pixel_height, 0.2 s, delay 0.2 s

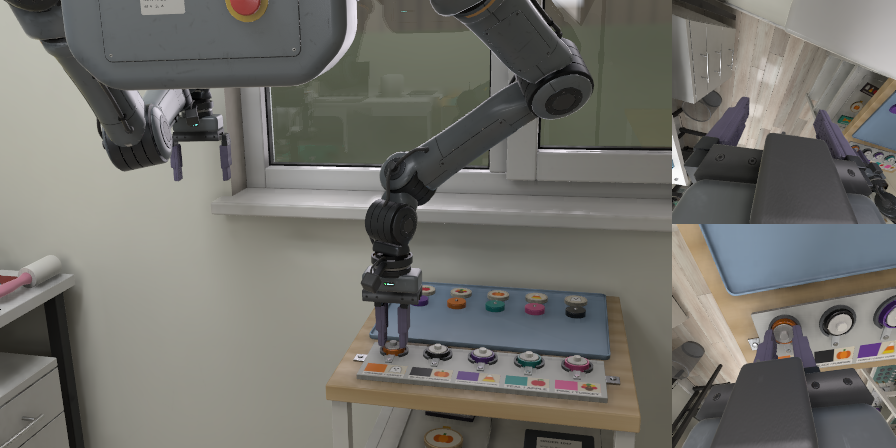R 78 550 1238, 0 100 0, 96 0 -27, 26. L -292 322 1592, 0 100 0, 99 0 -13, 94. Base. Camera 586, -1 27 96, 100 4 0

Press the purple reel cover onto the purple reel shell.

R392330047500500500500 L201173264 B500500500
